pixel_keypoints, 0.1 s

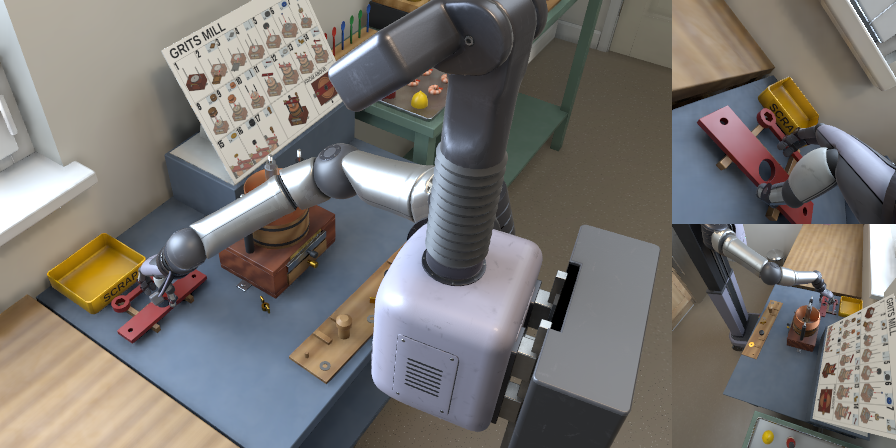R -338 137 1300, 0 72 69, -81 -41 42, 48, tips 12 9 104, 20 69 105, 6 70 105, -8 34 55. Base. Camera 1795, -1 -73 -69

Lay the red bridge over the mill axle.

R316546506341622504314597506t500500500i500500500r500500500
